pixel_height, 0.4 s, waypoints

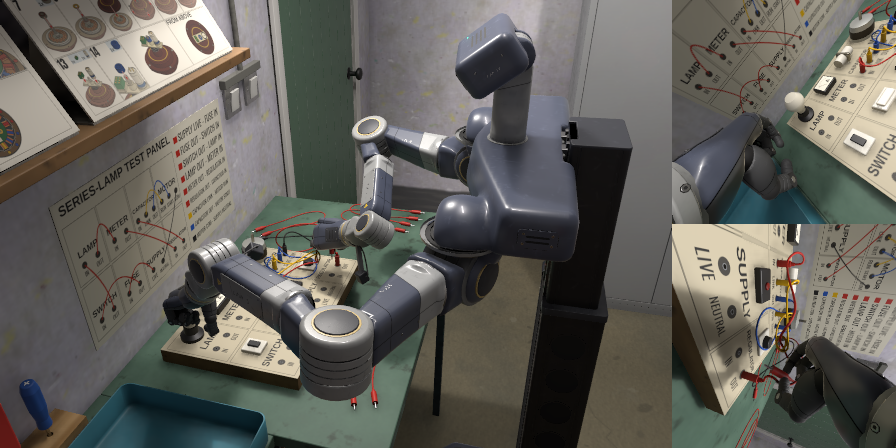R -48 771 1249, 7 58 81, -100 1 8, 0, tips 17 38 105, 18 58 107, 6 45 62, -10 42 56, -22 41 51. L -292 714 864, 0 100 0, 73 0 -68, 10, tips 18 -29 106, 18 -65 108, 6 -43 74, -10 -41 66, -22 -39 59. Base. Camera 874, -2 50 87, 100 5 0

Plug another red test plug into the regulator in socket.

R332256065506504500500t502512493i503486492m500500500r500499501l500500500 L201329160500500500499t500500500i500500500r500500500l500500500 B500500500
